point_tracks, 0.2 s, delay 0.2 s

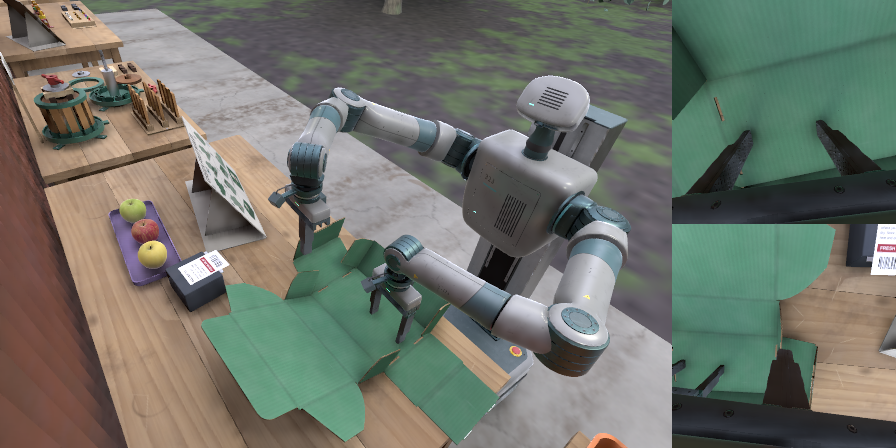R -76 62 971, -6 76 65, -57 -56 60, 0. L 135 263 1009, -6 76 65, -57 -56 60, 96. Base. Camera 868, 5 -75 -66
0: (305.6, 210.6, 0.893)
1: (307.1, 249.7, 0.965)
2: (303.0, 245.0, 0.977)
10: (393.1, 293.3, 0.931)
11: (372.2, 307.1, 1.044)
12: (400.7, 338.5, 0.974)
base: (0.000, 0.000, 0.000)

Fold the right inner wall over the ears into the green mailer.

0: (294.3, 221.8, 0.893)
1: (295.0, 260.4, 0.964)
2: (291.0, 255.5, 0.976)
10: (392.1, 298.1, 0.945)
11: (372.3, 310.8, 1.059)
12: (399.7, 342.5, 0.988)
